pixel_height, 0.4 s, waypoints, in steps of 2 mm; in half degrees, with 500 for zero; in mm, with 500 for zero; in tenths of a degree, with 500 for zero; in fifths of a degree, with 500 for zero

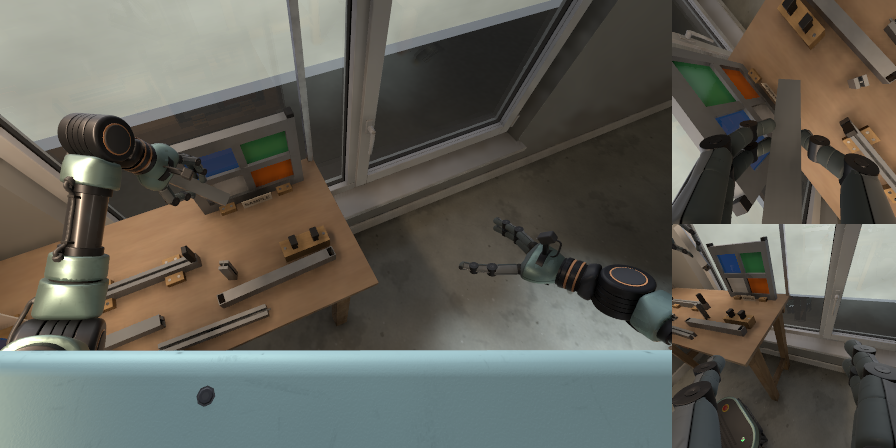R 331 616 287, -65 48 59, 70 7 71, 126, tips 0 -75 146, 12 74 147, -12 74 147. L -322 558 412, 16 93 32, -33 35 -87, 23, tips 0 23 145, 12 -17 146, -12 -17 146. Base. Head 0 61. Camera 1640, 0 87 48, 100 0 0

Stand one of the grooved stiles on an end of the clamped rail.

R491238529500500500500 L186174558500500500485t500465482i500526487m500529486 B500500500
